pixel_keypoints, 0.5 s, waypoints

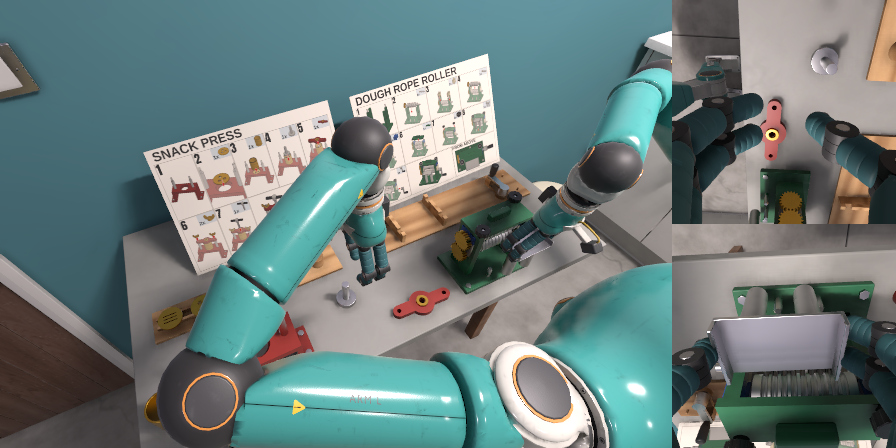R 382 38 722, -2 50 86, -91 35 -23, 79, tips 0 -51 146, 12 45 147, -12 45 147. L 42 65 610, 5 66 75, -41 -67 62, 28, tips 0 23 145, 12 -22 147, -12 -22 147. Base. Camera 726, -5 -65 -75

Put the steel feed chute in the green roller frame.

R715480503699517501666540504t500519499i500485499m500485499 L524483500518539503532574498t500501500i500499500m500499500 B500500500
